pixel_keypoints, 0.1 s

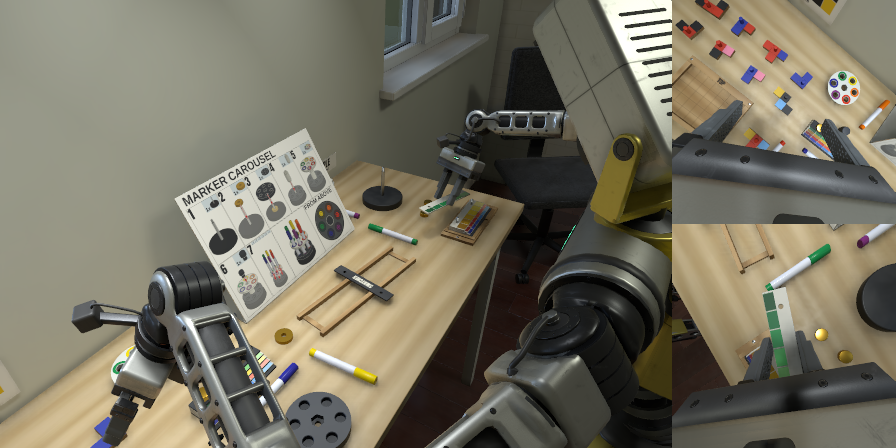R 287 -70 1238, -36 90 26, -59 -44 68, 33. L -256 217 604, -47 70 54, 12 -56 82, 110. Base. Camera 732, -3 -83 -56

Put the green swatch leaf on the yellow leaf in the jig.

R630389521621457521607448513 L327671500
